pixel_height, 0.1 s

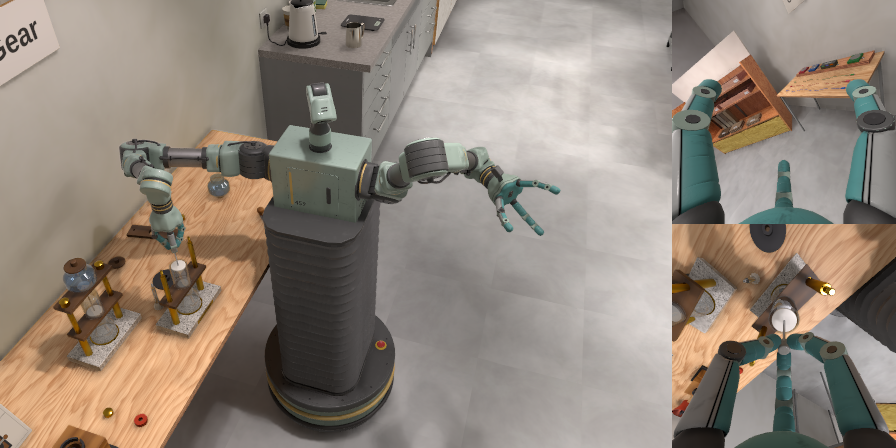R -505 1206 1275, -1 100 0, 99 1 -11, 9, tips 0 -12 146, 11 6 146, -11 6 146. L 481 955 1105, 47 7 -88, -88 0 -48, 142, tips 0 82 147, 71 -41 147, -71 -41 147. Base. Camera 1500, -1 66 75, 100 1 0

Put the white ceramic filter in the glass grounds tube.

R174251269500500500491t500508496i490493494m511494494 L533215545500500500500 B500500500
